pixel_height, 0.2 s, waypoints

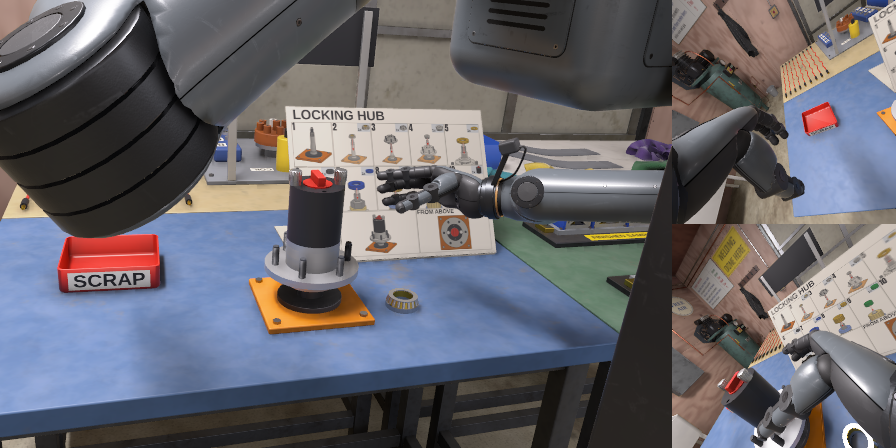R 117 309 946, -95 26 -15, -16 0 99, 96, tips 17 -13 122, 29 106 123, 6 107 125, -18 107 121. L -262 146 710, 0 100 0, 56 0 -83, 66, tips 17 -5 124, 27 -87 125, 6 -88 125, -13 -40 67. Base. Camera 505, 3 36 93, 100 -8 0

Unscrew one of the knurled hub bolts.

R394193196t500500500m500500500r500500500 L130101349500500500480t500488500i499511500m500512500r500501500 B500500500
